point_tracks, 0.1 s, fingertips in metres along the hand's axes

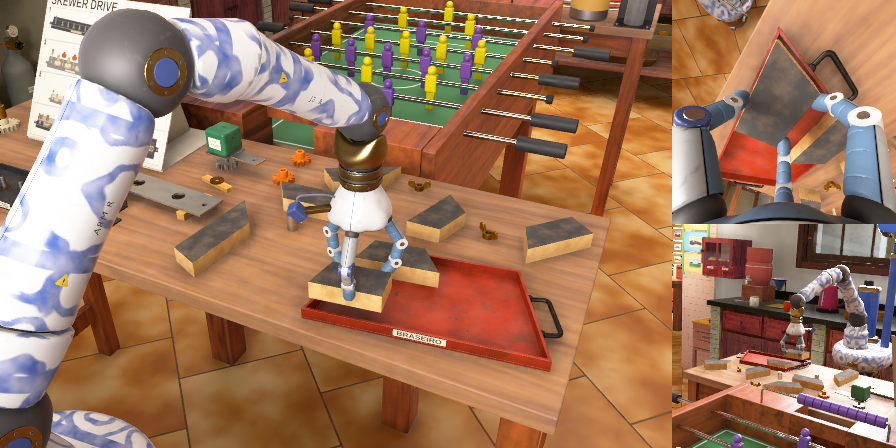R 35 71 932, 1 86 52, 31 -49 81, 72, tips 0 -50 147, 36 21 146, -35 20 146. Base. Camera 627, -1 -84 -54
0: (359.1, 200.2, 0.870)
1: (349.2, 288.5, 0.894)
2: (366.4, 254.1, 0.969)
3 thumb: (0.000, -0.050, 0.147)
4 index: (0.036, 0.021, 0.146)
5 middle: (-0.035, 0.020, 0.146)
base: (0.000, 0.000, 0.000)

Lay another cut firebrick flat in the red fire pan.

0: (359.1, 207.7, 0.877)
1: (350.7, 292.0, 0.907)
2: (365.0, 263.2, 0.970)
3 thumb: (0.000, -0.032, 0.144)
4 index: (0.028, 0.008, 0.143)
5 middle: (-0.030, 0.009, 0.143)
